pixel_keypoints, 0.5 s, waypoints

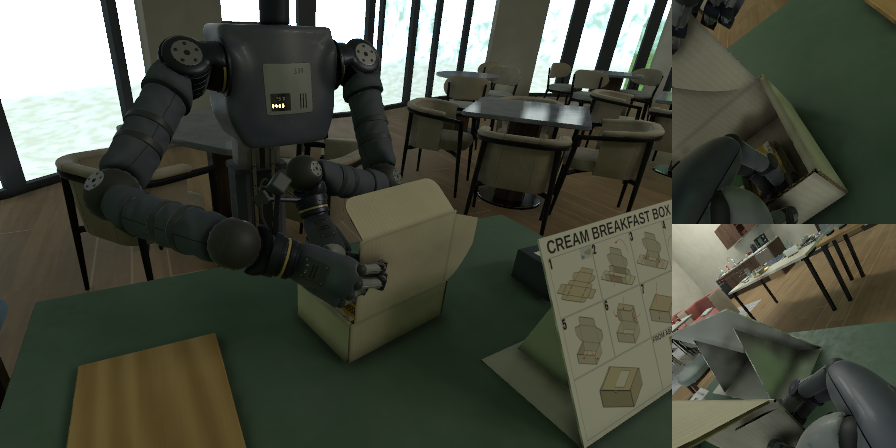R 61 66 657, 65 5 76, 68 41 -61, 4, tips 14 37 123, 23 55 124, 6 56 124, -10 43 56, -22 41 51. L -35 120 830, -10 87 49, -57 -45 69, 0, tips 14 -45 123, 22 -57 122, 6 -57 122, -10 -43 56, -22 -42 51. Base. Camera 1311, 3 -90 -44

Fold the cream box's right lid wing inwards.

R487570495534561493542569498t501514495i499493498m500492497r500500500l500500500 L487513499t506468482i499512495m499512494r500500500l501501501 B500500500
